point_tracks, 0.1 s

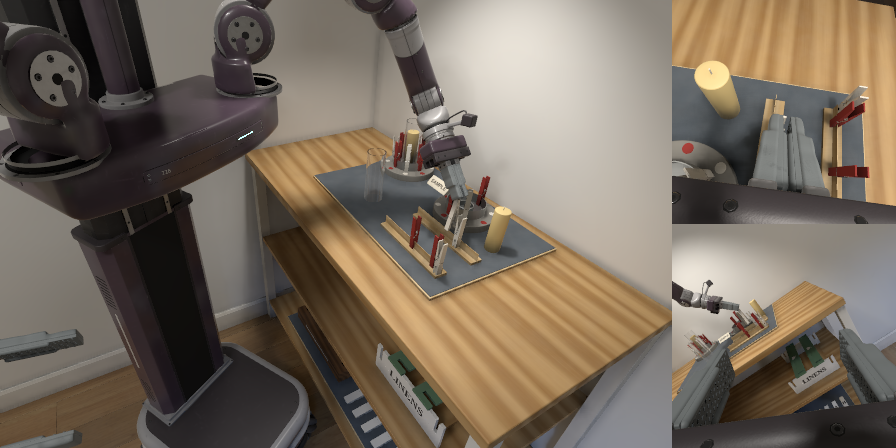R -287 173 421, 93 -13 35, 30 82 -49, 94. L 271 -68 872, 29 95 -10, -90 24 -36, 5. Base. Camera 1408, 2 -82 -57
0: (-80.0, 420.1, 0.379)
1: (67.5, 334.5, 0.449)
2: (63.6, 444.2, 0.393)
10: (440.3, 141.6, 0.884)
11: (453.3, 193.3, 0.868)
12: (462.1, 191.0, 0.876)
base: (0.000, 0.000, 0.000)

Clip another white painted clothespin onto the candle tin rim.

0: (-80.5, 420.2, 0.379)
1: (67.0, 334.6, 0.449)
2: (63.1, 444.3, 0.393)
10: (443.9, 119.6, 0.869)
11: (460.5, 171.1, 0.854)
12: (467.3, 169.1, 0.862)
